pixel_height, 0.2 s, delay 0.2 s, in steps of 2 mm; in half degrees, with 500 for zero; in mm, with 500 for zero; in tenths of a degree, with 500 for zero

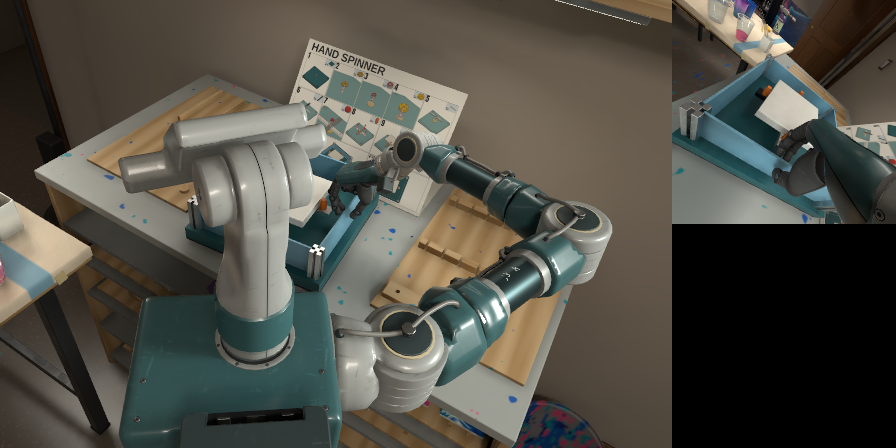R 92 760 850, -5 100 0, -89 -5 44, 15, tips 15 32 124, 24 62 125, 6 62 126, -10 41 63, -21 40 57. Base. Camera 1708, 6 68 73, 100 -9 0

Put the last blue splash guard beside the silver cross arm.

R347204482500500500499t500500500i500500500m500499500r500500503l500500501 B500500500
